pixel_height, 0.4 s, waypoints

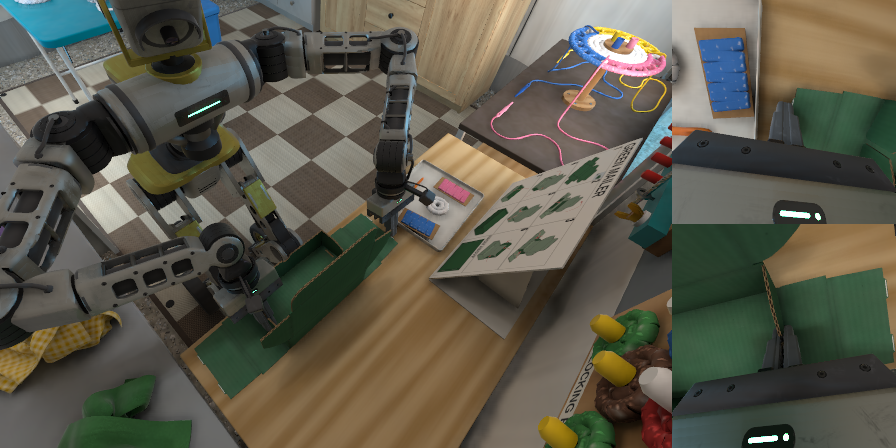R -99 669 222, 30 90 -31, -71 0 -71, 3. L 172 670 454, 16 96 -21, -74 -2 -68, 0. Base. Camera 687, 5 82 57, 100 -6 0

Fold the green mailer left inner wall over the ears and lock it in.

R269323003501500501501 L388230024469498515500 B500500500
